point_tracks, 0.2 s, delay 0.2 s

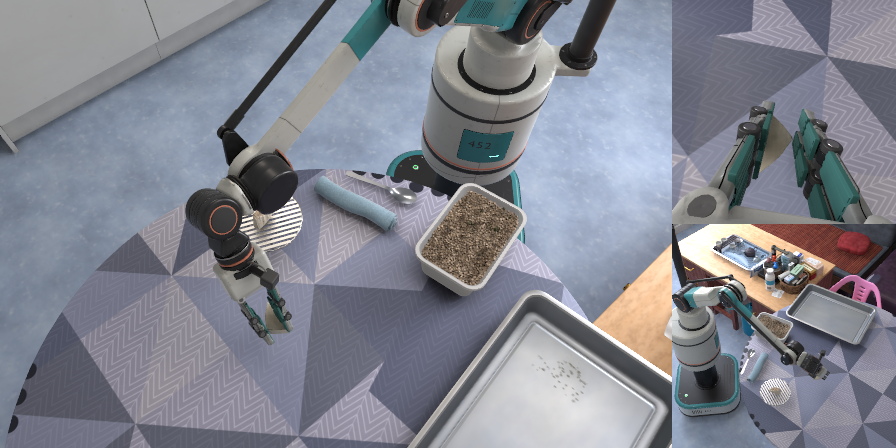R -117 183 1056, 31 79 53, -81 52 -29, 30. Camera 1110, -2 -51 -86
0: (245.4, 274.1, 0.993)
1: (282.6, 315.1, 1.064)
2: (259.9, 330.4, 1.049)

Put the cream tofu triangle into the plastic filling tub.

0: (297.4, 247.6, 1.005)
1: (330.0, 290.9, 1.075)
2: (307.7, 304.8, 1.062)
